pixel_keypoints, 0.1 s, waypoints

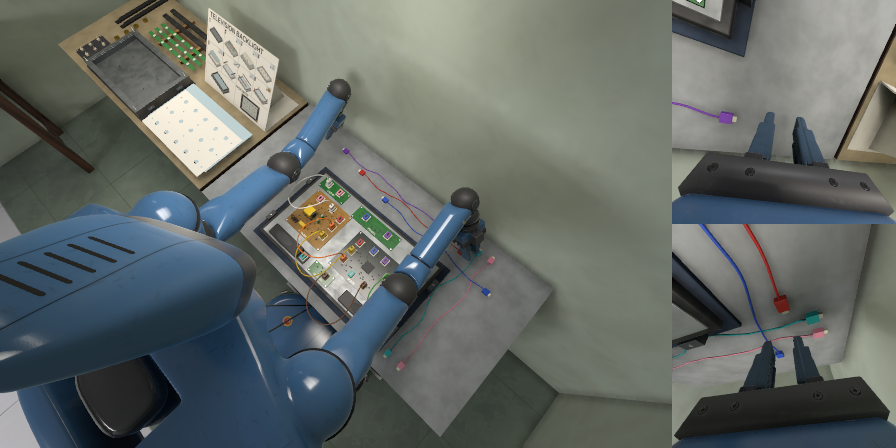R 434 93 1120, 32 71 63, 81 -54 21, 28. L -41 -346 1316, -23 35 91, -77 -63 5, 28. Base. Camera 1155, -6 -39 -92

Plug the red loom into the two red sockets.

R614491533622539513631524514 L502349512483366502493377514 B500500500
